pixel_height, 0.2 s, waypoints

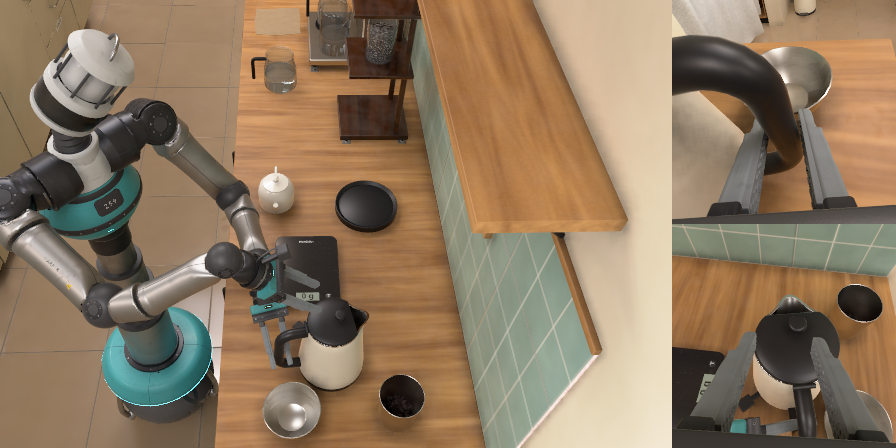R 4 1109 673, 74 66 8, 8 3 -100, 50. L -66 1293 612, 26 53 -81, -96 7 -26, 26. Camera 1386, 4 79 62, 100 -4 0

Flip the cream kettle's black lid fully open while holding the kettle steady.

R324302255496503505500 L281360095490488517474
